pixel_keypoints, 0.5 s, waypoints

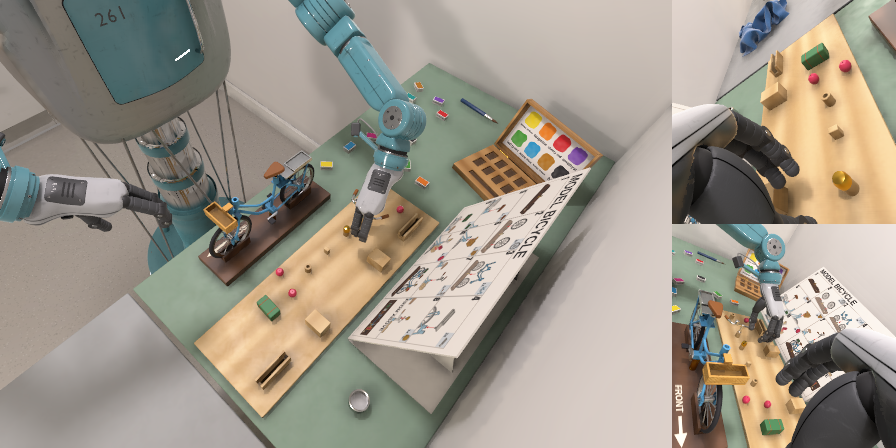R -301 -5 588, 9 38 92, 99 -14 -4, 74, tips 15 2 124, 24 91 126, 7 91 125. L 59 0 818, -7 59 81, 33 -75 57, 36, tips 15 -21 124, 24 -72 126, 6 -72 126. Base. Camera 735, 5 -55 -84

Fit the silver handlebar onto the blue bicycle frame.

R243437500267501500330487500t500500500i500500500m500500500 L536410505535457504520484503t500501500i500500500m500500500 B500500500
